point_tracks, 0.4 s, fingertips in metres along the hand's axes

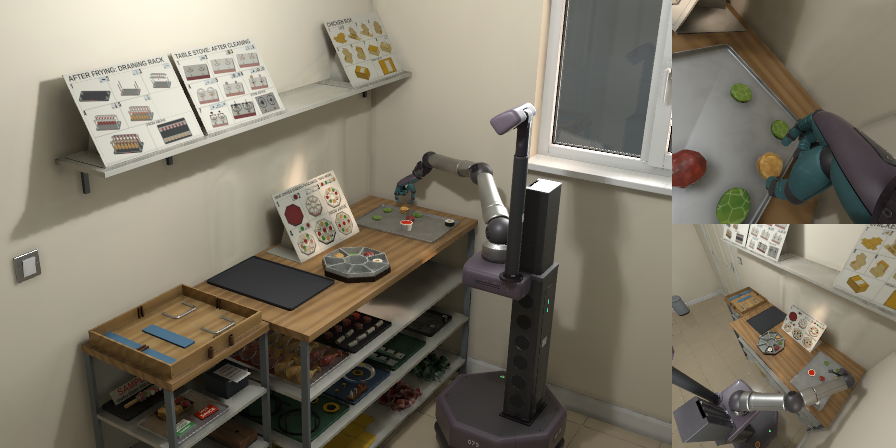R 324 -110 3849, 1 93 36, -95 -11 30, 31, tips 15 15 124, 15 78 125, 7 43 74, -10 40 66, -21 39 59. Base. Camera 1406, 0 -93 -37
0: (404.3, 175.3, 3.806)
1: (408.9, 200.1, 3.842)
2: (398.5, 199.0, 3.857)
3 thumb: (0.015, 0.015, 0.124)
4 index: (0.015, 0.078, 0.125)
5 middle: (0.007, 0.043, 0.074)
6 ring: (-0.010, 0.040, 0.066)
7 little: (-0.021, 0.039, 0.059)
base: (0.000, 0.000, 0.000)

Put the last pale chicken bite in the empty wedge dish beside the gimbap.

0: (404.5, 177.6, 3.822)
1: (409.2, 202.2, 3.859)
2: (398.7, 201.1, 3.874)
4 index: (0.015, 0.079, 0.125)
